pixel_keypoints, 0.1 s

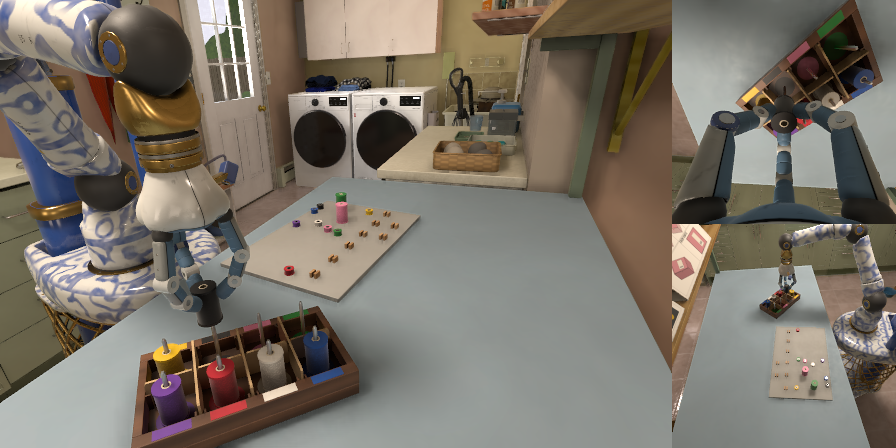R -153 77 433, 5 91 40, 68 26 -68, 22, tips 0 -19 147, 17 10 146, -17 10 146. Base. Camera 365, -5 -92 -39

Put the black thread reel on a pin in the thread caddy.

R346453501364592489374606512t500516492i483489490m516488490 B500500500
